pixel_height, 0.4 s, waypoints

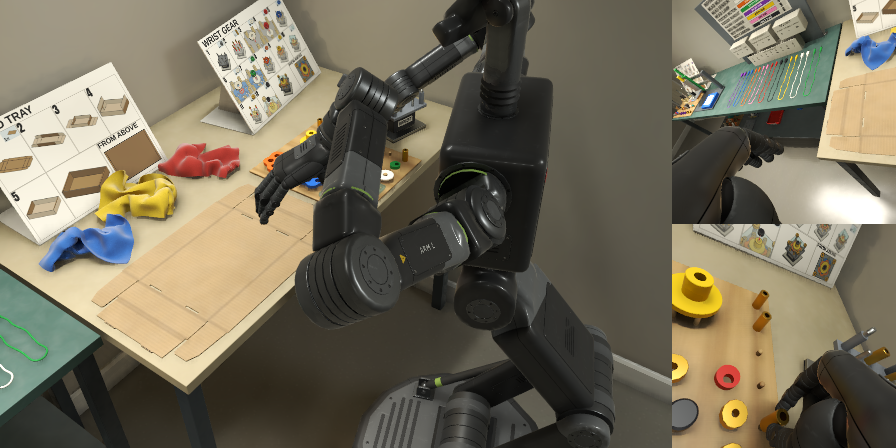R 77 1021 1601, 0 100 0, -42 0 91, 2, tips 16 35 124, 16 60 125, 6 44 66, -10 41 57, -21 40 52. L -77 682 870, 0 100 -1, 100 0 7, 96, tips 15 12 123, 21 -106 124, 4 -106 125, -13 -107 122, -28 -104 102. Base. Camera 1069, -2 64 77, 100 3 0

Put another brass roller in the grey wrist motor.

R376104129501501500498t501515495i502486495m500501497r500500499l500501499 L300205387500500500500 B500500500
